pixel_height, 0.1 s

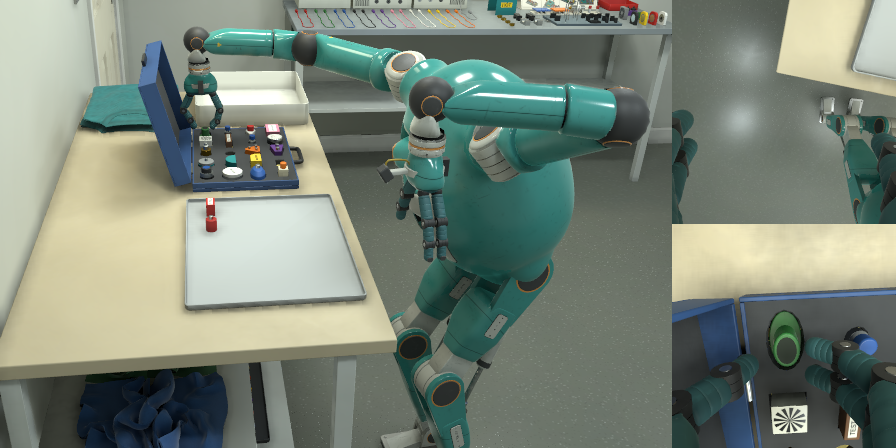R -344 768 2048, 3 100 1, 98 -4 17, 34, tips 0 -28 146, 12 23 147, -12 23 147. L 163 615 1156, -1 100 0, -31 0 95, 126, tips 0 75 145, 12 -74 147, -12 -74 147. Base. Camera 827, 2 46 89, 100 -4 0

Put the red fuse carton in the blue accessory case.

R203120082500500500497t500503500i500501500m500501500 L417230211
